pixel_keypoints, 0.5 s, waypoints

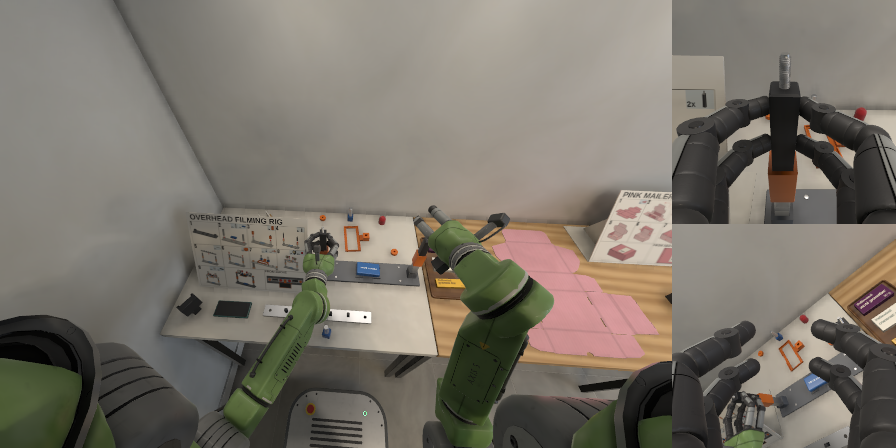R 225 4 532, 7 -35 94, 75 64 18, 45, tips 19 -31 147, 18 30 146, -18 30 146, -18 -30 146. L -43 53 793, 8 -62 78, 100 7 -4, 16, tips 19 16 146, 18 -16 145, -18 -16 145, -18 16 146. Base. Camera 1668, 0 -64 -77

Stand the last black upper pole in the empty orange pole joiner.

R620536499590488502608514498t500500500i500500500m500500500r500500500 L481566513490526512483525511t500501500i500499500m500499500r500501500 B500500500
